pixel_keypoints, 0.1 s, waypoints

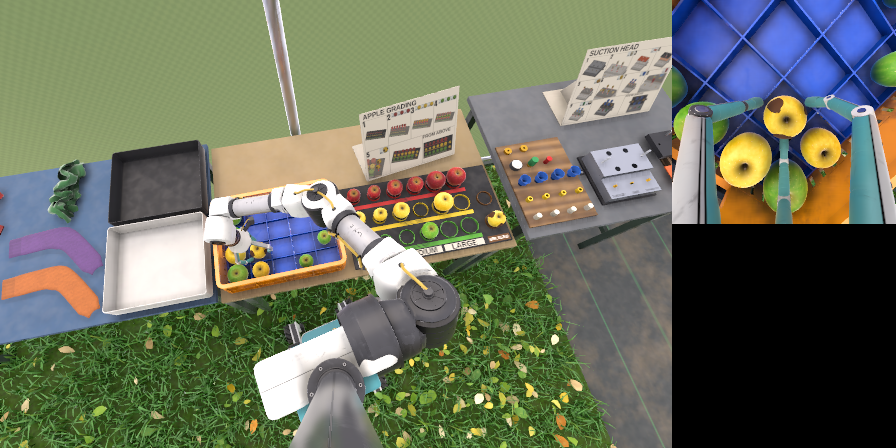R -301 100 1255, 18 27 95, 43 84 -32, 72, tips 0 -43 199, 37 21 199, -36 21 199. Base. Camera 1253, 0 -36 -93

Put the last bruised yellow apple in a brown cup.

R408527500419524498425551502t500505500i496498500m504498500 B500500500
